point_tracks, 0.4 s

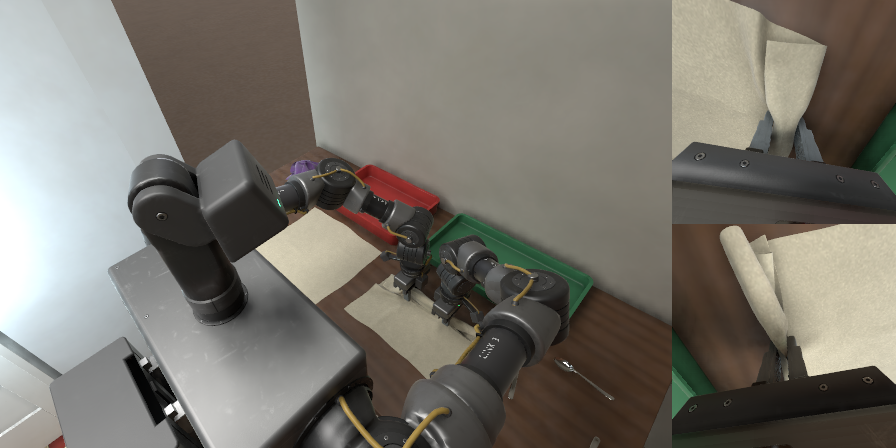R 319 271 1011, 12 70 71, -72 55 -42, 11. L 229 211 1086, 12 70 71, 72 -55 42, 28. Base. Camera 1755, -9 -72 -68
0: (451.7, 294.7, 0.927)
1: (450.2, 314.6, 1.018)
2: (443.9, 321.7, 1.005)
10: (411.3, 268.2, 1.001)
11: (415.0, 287.1, 1.096)
12: (405.1, 297.0, 1.076)
base: (0.000, 0.000, 0.000)

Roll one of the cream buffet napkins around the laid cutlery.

0: (449.4, 295.0, 0.913)
1: (454.0, 307.7, 1.010)
2: (448.2, 315.1, 1.003)
10: (408.7, 267.5, 0.987)
11: (418.2, 280.3, 1.086)
12: (409.4, 290.7, 1.075)
